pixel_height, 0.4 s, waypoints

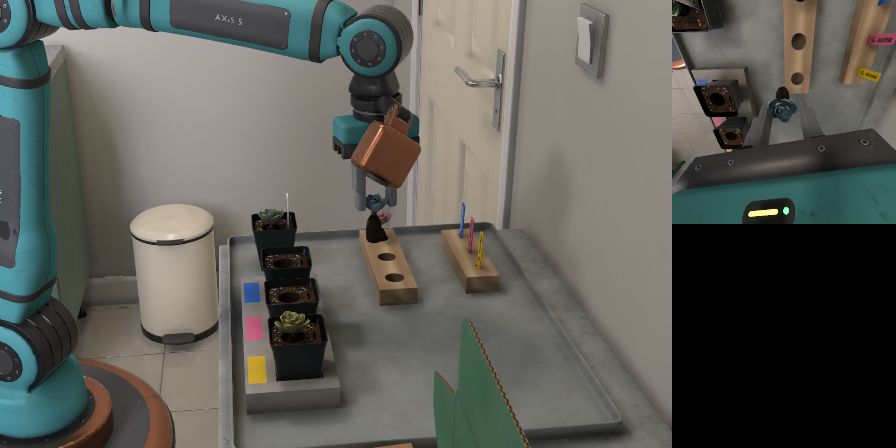R 52 491 1185, 0 100 0, 95 0 32, 35. Camera 651, 0 41 91, 100 1 0

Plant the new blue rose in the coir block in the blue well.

R292201170500500500499
